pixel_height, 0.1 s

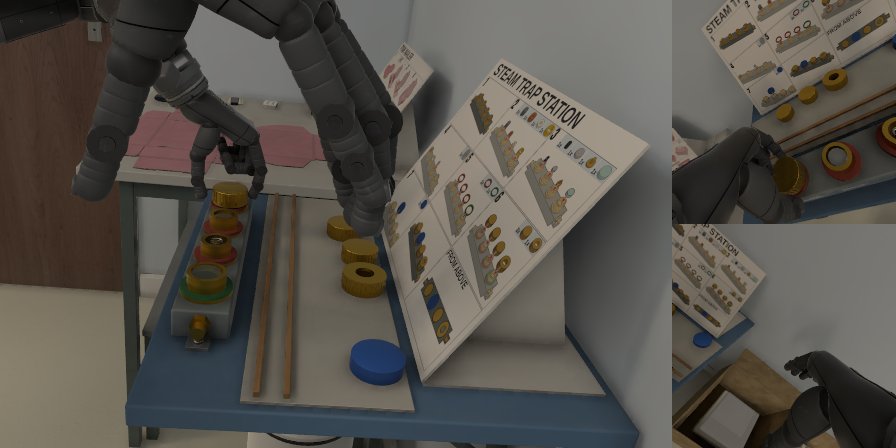R -37 103 262, 0 100 0, 99 0 12, 96, tips 15 -12 123, 21 106 124, 4 106 125, -13 107 122, -28 104 102. L -115 324 799, 0 100 -1, -97 -1 -26, 36, tips 16 -11 125, 15 -82 125, 7 -43 74, -10 -40 66, -21 -39 59. Base. Camera 386, 5 41 91, 99 -11 0

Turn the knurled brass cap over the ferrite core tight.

R228182283500500500500 L228189062501444500499t500501500i500500500m500500500r500500500l500500500 B500500500
